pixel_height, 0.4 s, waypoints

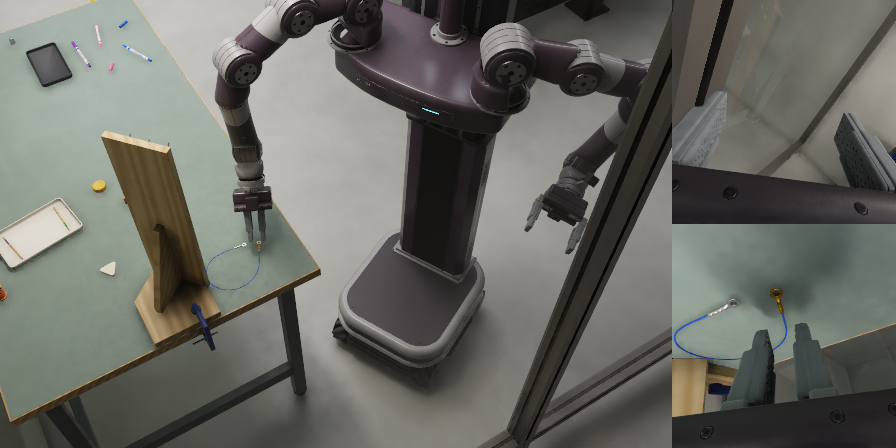R -241 1527 1144, 5 82 -57, 100 0 9, 21. L 454 1378 1018, -46 7 -89, -86 -27 42, 94. Base. Camera 1575, -2 79 61, 100 3 0

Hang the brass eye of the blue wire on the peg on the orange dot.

R257245021500501500500 L549235197500500500500 B500500500
